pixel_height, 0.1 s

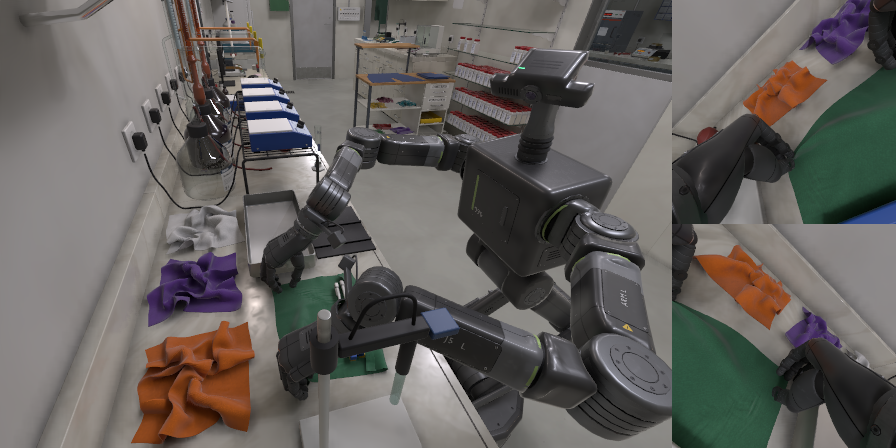R -102 526 510, -1 100 0, -94 -1 -35, 17, tips 15 31 125, 21 63 126, 4 62 125, -13 63 121, -28 65 109. L -46 531 306, -2 100 0, 98 2 18, 0, tips 15 -37 125, 21 -50 126, 4 -48 126, -13 -48 122, -28 -49 109. Base. Camera 547, 1 57 82, 100 -2 0

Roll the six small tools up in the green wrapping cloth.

R283284021501500499505t500499500i500501500m500502500r500501500l500501500 L302373013500500500500t501486495i499508497m500504498r500500500l500500500 B500500500
